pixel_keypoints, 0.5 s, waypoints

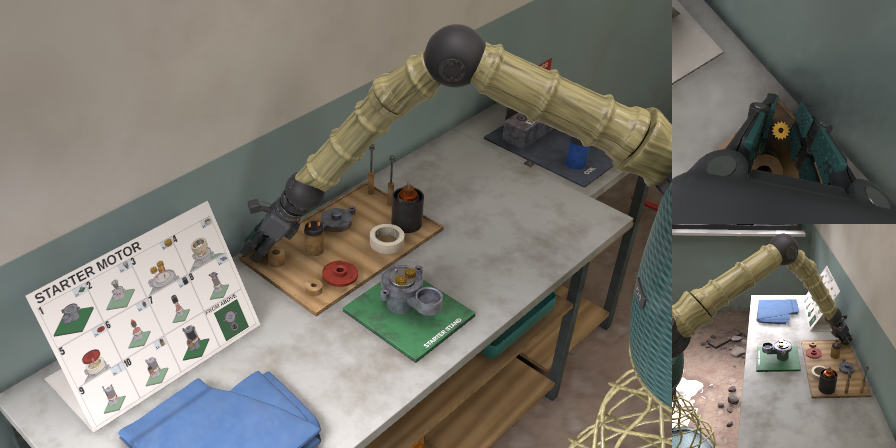R -195 56 2055, -55 57 61, 22 -61 76, 27. Camera 1358, 0 -78 -62

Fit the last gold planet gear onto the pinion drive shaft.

R443490500416540502420526498
